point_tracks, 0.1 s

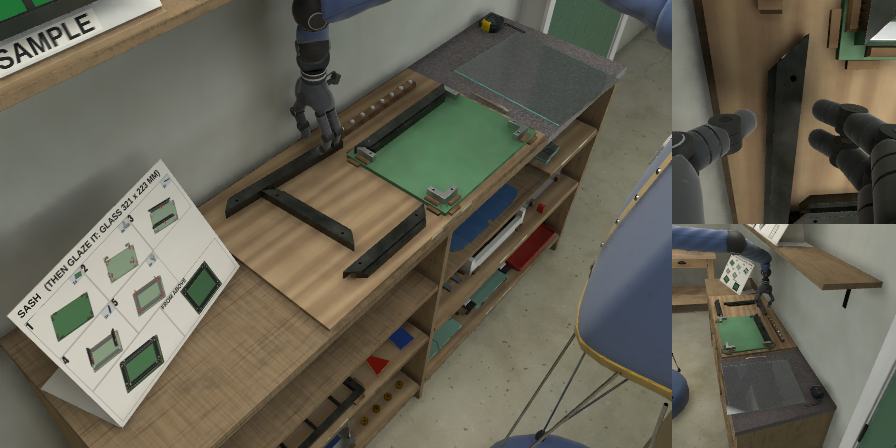R -52 -216 1643, 0 69 73, 69 53 -50, 49, tips 0 -37 176, 15 35 178, -15 35 178. Base. Camera 1124, 0 -69 -73
0: (313.3, 97.7, 1.556)
1: (305.3, 130.8, 1.661)
2: (323.8, 143.6, 1.626)
3: (0.000, -0.037, 0.176)
4: (0.015, 0.035, 0.178)
5: (-0.015, 0.035, 0.178)
base: (0.000, 0.000, 0.000)

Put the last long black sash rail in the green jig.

0: (307.6, 101.2, 1.548)
1: (299.9, 134.2, 1.653)
2: (318.5, 147.2, 1.618)
4: (0.015, 0.036, 0.178)
